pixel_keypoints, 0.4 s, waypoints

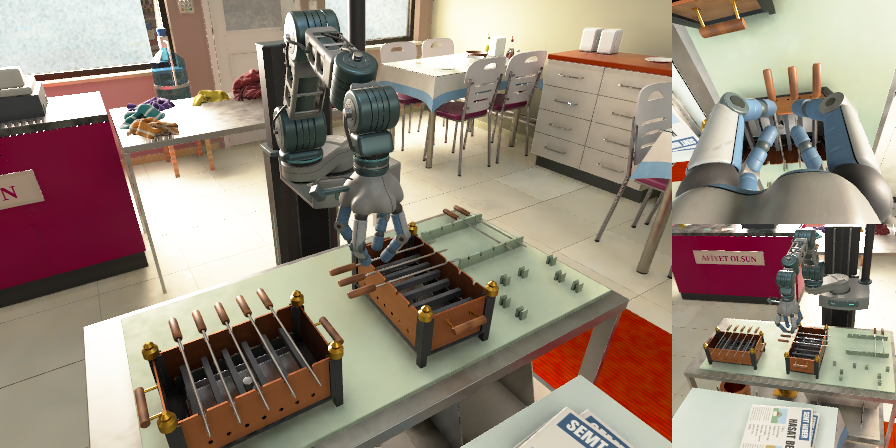R 66 49 816, 4 88 48, 44 -45 78, 35, tips 0 -27 157, 27 0 157, 0 27 157, -27 0 157. Base. Camera 623, -3 -87 -49

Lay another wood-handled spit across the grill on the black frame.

R568402625556490625576476609t500500500i501500500m500501500r499500500 B500500500
